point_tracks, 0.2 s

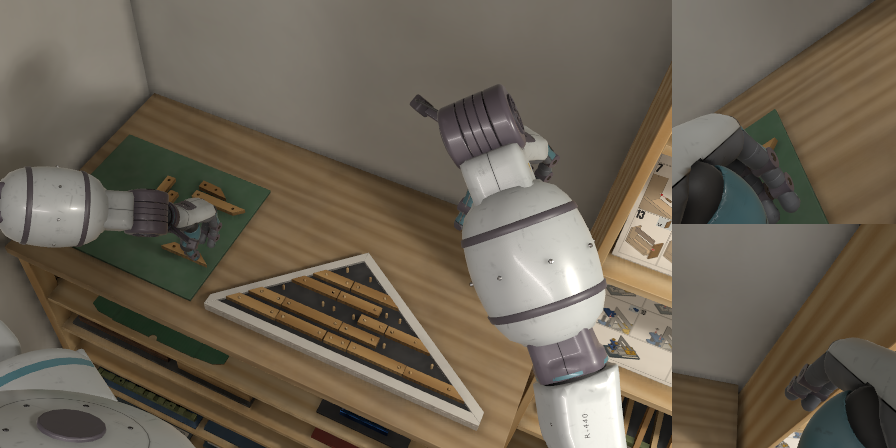R 239 -41 1105, -4 63 78, 78 -47 41, 119, tips 21 -14 152, 30 130 154, 6 130 155. L -298 49 1649, -4 64 77, -44 68 -59, 24, tips 21 -36 153, 34 -80 155, 9 -81 155. Base. Camera 1391, 3 -63 -78
0: (515.1, 137.0, 1.011)
1: (463.5, 217.3, 1.076)
2: (528.7, 174.5, 1.134)
3: (0.021, -0.014, 0.152)
4: (0.030, 0.130, 0.154)
5: (0.006, 0.130, 0.155)
10: (194.1, 209.9, 1.556)
11: (194.1, 252.4, 1.636)
12: (205.0, 238.3, 1.662)
13: (0.021, -0.036, 0.153)
14: (0.034, -0.080, 0.155)
15: (0.009, -0.081, 0.155)
base: (0.000, 0.000, 0.000)

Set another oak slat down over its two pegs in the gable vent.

0: (514.8, 136.6, 1.011)
1: (463.2, 217.0, 1.076)
2: (528.5, 174.3, 1.133)
10: (177.3, 203.3, 1.572)
11: (178.2, 245.7, 1.652)
12: (189.2, 231.8, 1.678)
15: (0.009, -0.080, 0.155)
